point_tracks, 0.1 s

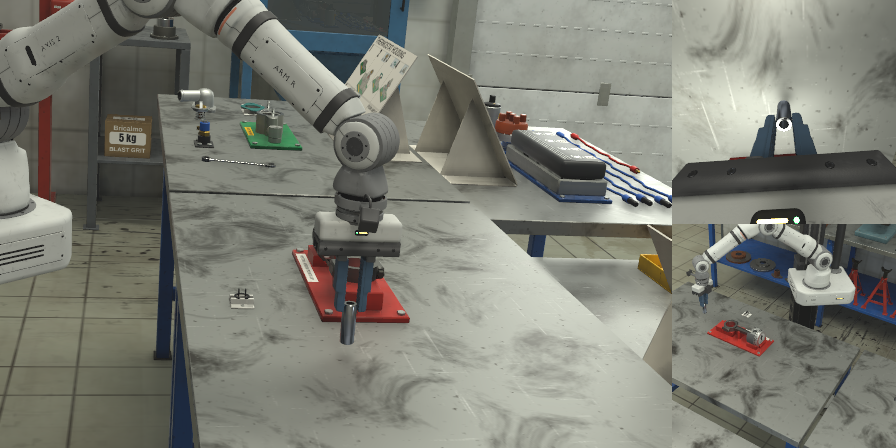R 20 106 1423, -9 95 29, -98 -3 -20, 19. Base. Camera 584, 9 -95 -29
0: (358.1, 216.6, 1.388)
1: (363.5, 300.6, 1.427)
2: (335.4, 300.2, 1.419)
base: (0.000, 0.000, 0.000)

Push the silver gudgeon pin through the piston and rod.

0: (360.7, 179.3, 1.380)
1: (359.1, 264.7, 1.417)
2: (344.8, 264.3, 1.413)
